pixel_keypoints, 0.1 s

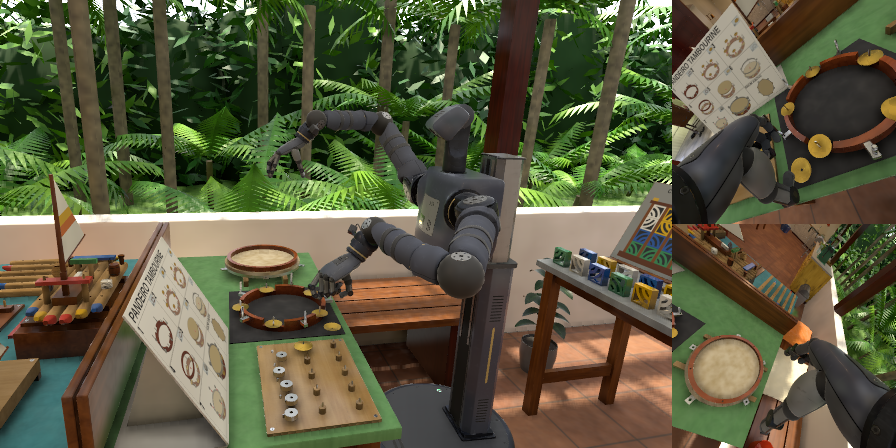R -178 -179 1611, -4 96 26, -98 1 -17, 96, tips 15 -12 123, 21 106 124, 4 106 125, -13 107 122, -28 104 102. L -14 204 1193, -6 97 25, 93 -3 36, 30, tips 16 -15 107, 16 -78 108, 7 -43 74, -10 -40 66, -22 -39 59. Base. Camera 581, 4 -96 -26

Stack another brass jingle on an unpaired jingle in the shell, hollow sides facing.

R451375500 L498562504503623503488626504t500500500i500500500m500500500r500500500l500500500 B500500500
